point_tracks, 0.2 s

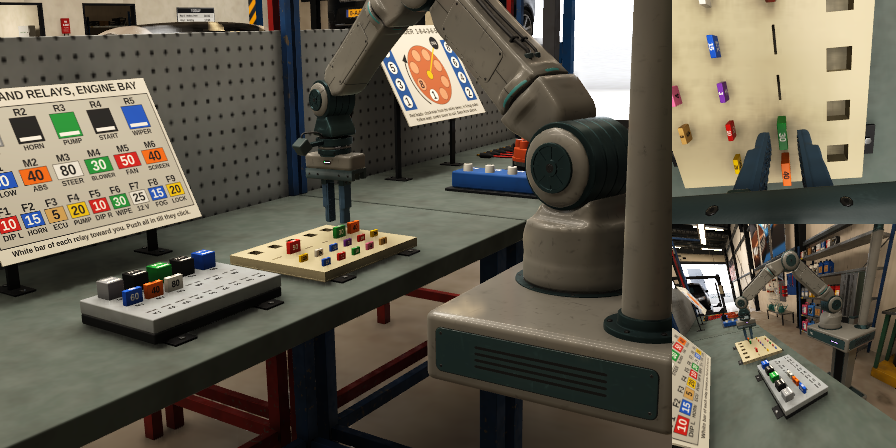R 3 -15 1599, 5 98 21, -79 -10 61, 24. Base. Camera 1247, -4 -98 -22
0: (333.9, 152.8, 1.573)
1: (345.8, 216.0, 1.585)
2: (327.8, 213.9, 1.612)
base: (0.000, 0.000, 0.000)

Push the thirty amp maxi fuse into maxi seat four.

0: (334.5, 160.2, 1.575)
1: (346.5, 223.3, 1.588)
2: (328.4, 221.1, 1.615)
